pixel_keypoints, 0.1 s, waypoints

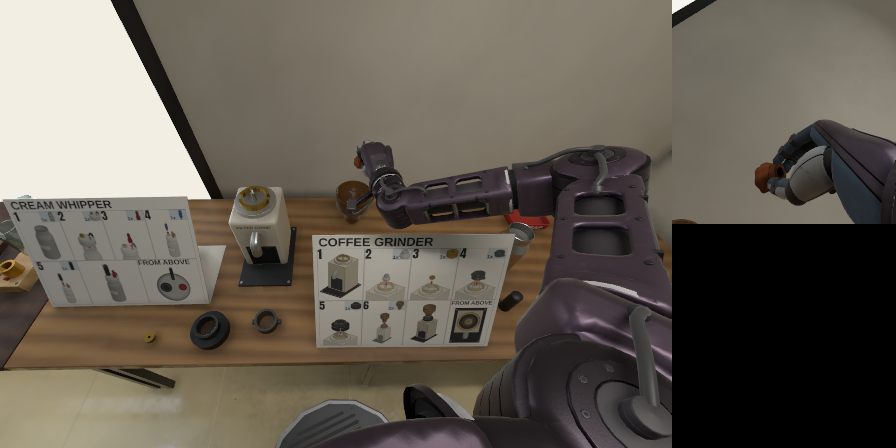R 65 -150 652, -11 -15 98, -14 -98 -17, 13, tips 13 26 104, 19 52 105, 5 52 106, -9 35 47, -18 35 42. Base. Head -22 51. Camera 723, 0 -63 -78

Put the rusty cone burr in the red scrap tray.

R540397499527411498527398501t501514495i499493498m499493497r501499501l501499501 B467422498 E502500
